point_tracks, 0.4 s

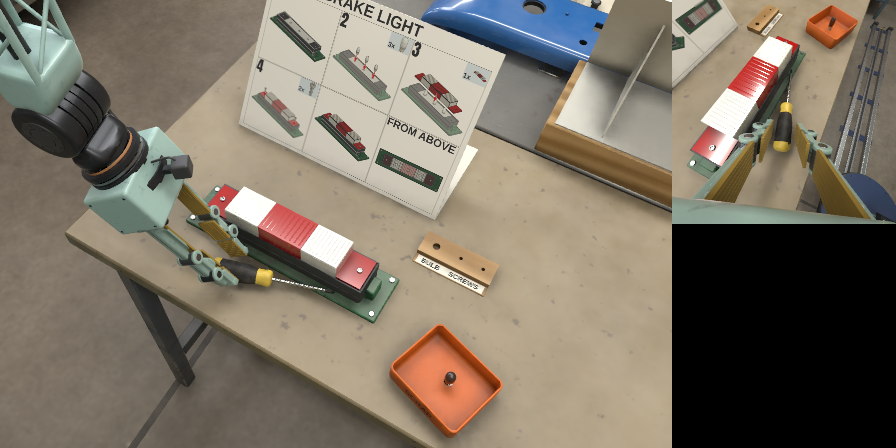R -173 57 967, 46 57 68, -20 81 -55, 44. Camera 890, 3 -55 -83
0: (177.1, 215.2, 0.885)
1: (231.2, 242.6, 0.984)
2: (219.3, 276.7, 0.949)

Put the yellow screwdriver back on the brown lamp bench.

0: (180.4, 222.0, 0.897)
1: (233.9, 247.9, 0.996)
2: (222.4, 282.0, 0.961)
